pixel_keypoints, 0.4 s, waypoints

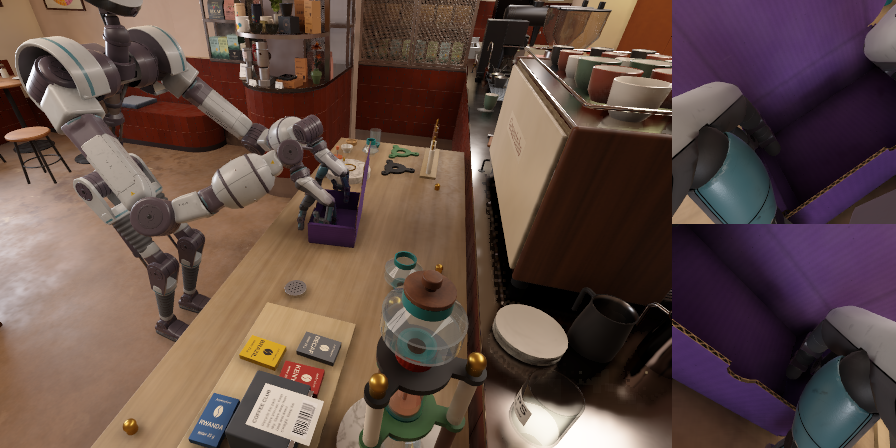R -66 15 1133, -17 95 25, 95 23 -23, 54, tips 22 7 154, 22 110 155, 9 54 93. L -13 -104 1273, -7 88 46, -94 -21 26, 61, tips 21 -2 153, 19 -110 155, 8 -56 94. Base. Camera 693, 1 -82 -57

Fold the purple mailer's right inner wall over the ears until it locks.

R487446484475498484494502489t500500500i499499499m500500500 L498414500483456501507464499t500500500i501497500m501500500 B500500500
